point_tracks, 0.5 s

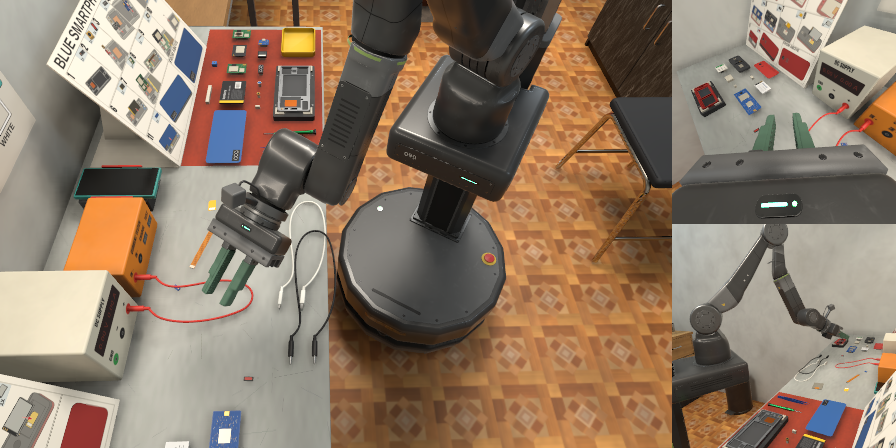R -174 101 667, -49 87 4, -83 -48 29, 24. Base. Camera 751, 2 -55 -83
0: (257.1, 220.5, 0.662)
1: (229.9, 298.5, 0.660)
2: (207.4, 283.1, 0.673)
base: (0.000, 0.000, 0.000)

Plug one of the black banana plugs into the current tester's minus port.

0: (266.0, 214.9, 0.659)
1: (266.2, 296.1, 0.670)
2: (238.1, 289.6, 0.675)
base: (0.000, 0.000, -0.001)
